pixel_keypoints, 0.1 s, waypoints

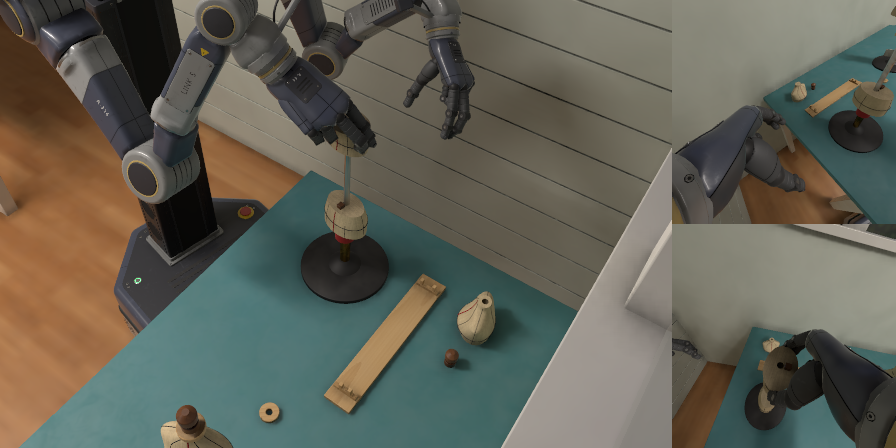R 11 -140 961, 30 37 88, 68 57 -47, 63, tips 15 10 125, 24 93 127, 7 83 125, -10 43 56, -22 42 51. L 168 -196 1197, -34 78 52, -61 -61 51, 92, tips 15 7 124, 23 -100 125, 7 -100 125, -10 -40 66, -21 -39 60. Base. Camera 989, 1 -64 -77

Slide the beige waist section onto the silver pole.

R480300511491348507522383514t500517498i500498500m500489498r500499500l501500500 L620250499570314501613365499t501501500i500500500m500499500r500500499l500500500 B500501500
